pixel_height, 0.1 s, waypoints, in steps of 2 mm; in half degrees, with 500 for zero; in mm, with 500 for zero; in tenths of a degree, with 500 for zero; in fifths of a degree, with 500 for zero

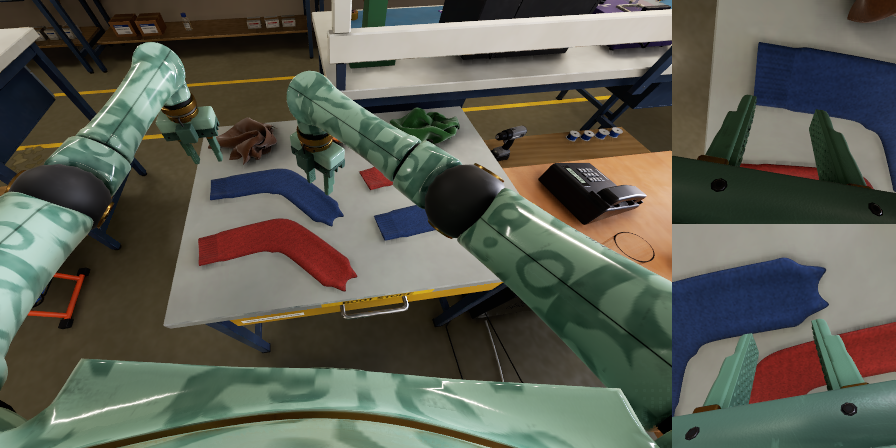R -38 455 407, 0 100 0, 75 0 -67, 46. L -325 453 493, 0 100 0, 99 0 17, 46. Base. Head 3 57. Camera 1367, 0 84 54, 100 0 0

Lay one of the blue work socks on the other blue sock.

R319188446500499501500 L210162446500500500500 B500500499 E497501
